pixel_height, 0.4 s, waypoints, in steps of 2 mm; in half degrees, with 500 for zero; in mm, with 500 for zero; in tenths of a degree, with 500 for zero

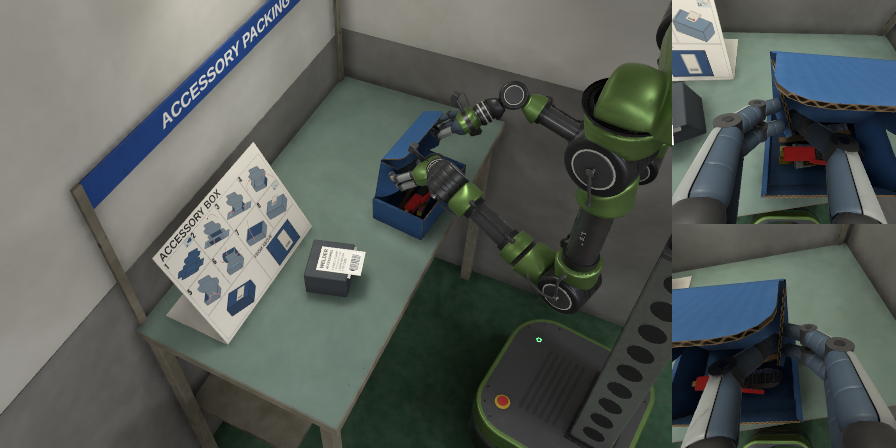R 211 1255 1398, -66 62 43, 55 0 83, 0, tips 0 -10 144, 12 6 145, -12 5 142. L 98 1256 1227, -63 61 47, 60 0 80, 0, tips 0 10 144, 12 -10 147, -12 -5 142. Base. Camera 2259, -4 76 65, 100 5 0

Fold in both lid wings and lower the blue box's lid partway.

R444141490524499534500t500511496i500481490m500497498 L409186487523502534500t500489494i500523488m500500500 B500500500
